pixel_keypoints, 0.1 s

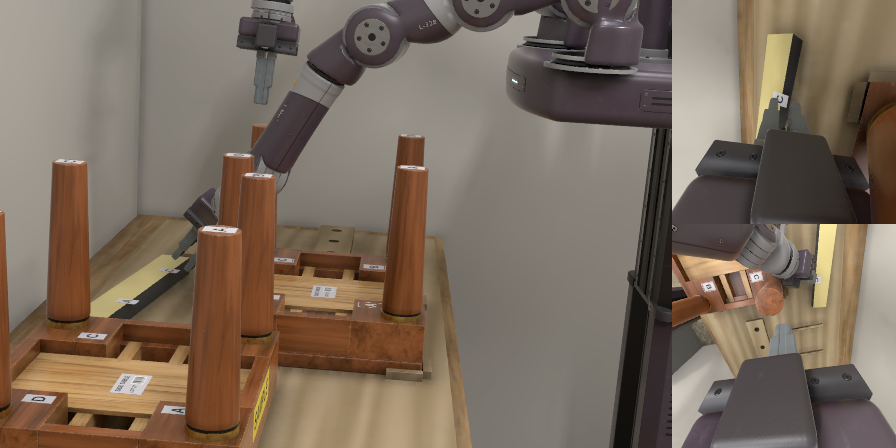R -121 -207 1819, -13 99 11, -99 -14 3, 0. L -244 54 1835, -59 60 54, 71 70 0, 18. Base. Camera 1391, 6 -97 -22

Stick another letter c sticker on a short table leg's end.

L387487503 B500500500
